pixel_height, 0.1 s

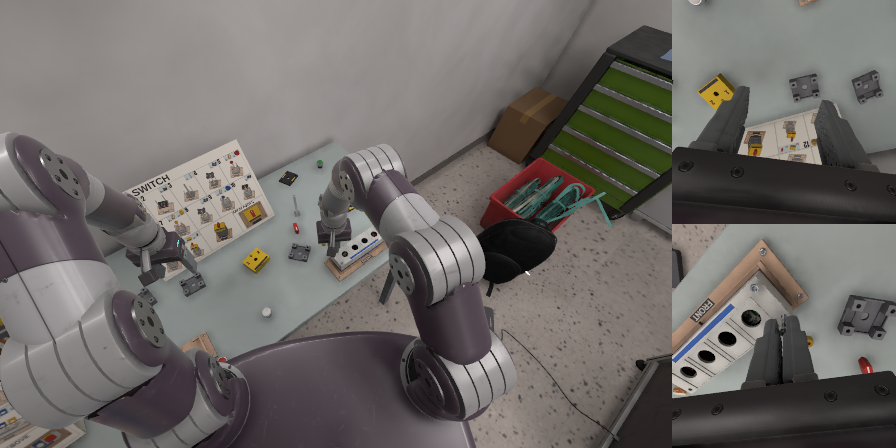R -7 792 455, -1 100 0, -99 -1 -13, 7. L -384 643 311, 0 100 1, -98 0 -18, 64. Base. Camera 891, 0 82 57, 100 0 0

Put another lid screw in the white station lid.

R333247094500500500493 L176268247 B500500500
